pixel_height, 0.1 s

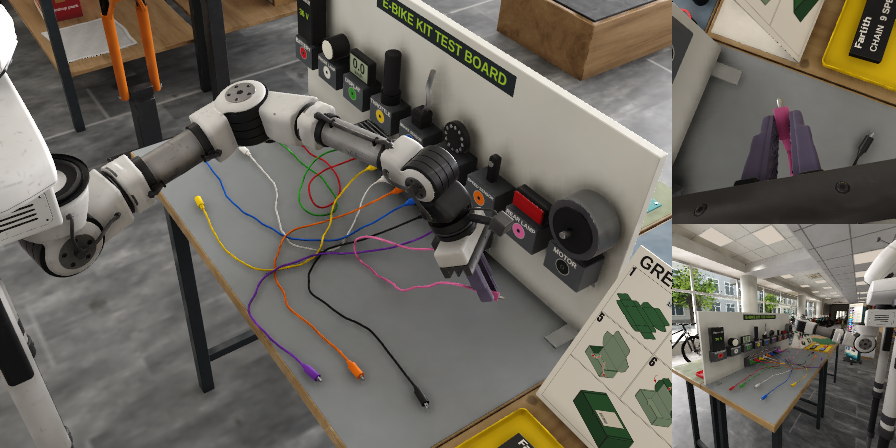R 238 863 812, 46 87 -21, -41 -1 -91, 12. Base. Camera 1036, 0 67 75, 100 0 0

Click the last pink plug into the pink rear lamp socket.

R488277186500481500488
